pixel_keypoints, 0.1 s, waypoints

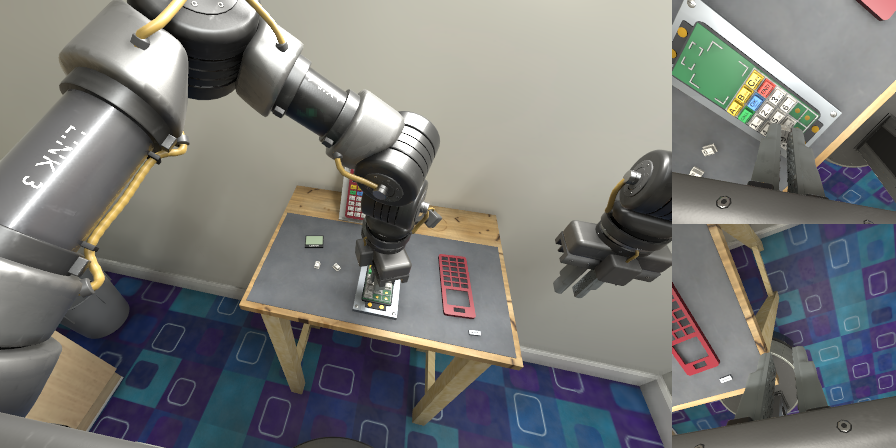R 379 102 492, 0 68 73, 96 22 -20, 18. L 78 106 567, -1 68 73, 20 72 -67, 8. Base. Camera 541, 0 -68 -73

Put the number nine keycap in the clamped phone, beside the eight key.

R783521500719588501745597500 L559527497549595501550581494 B501500500
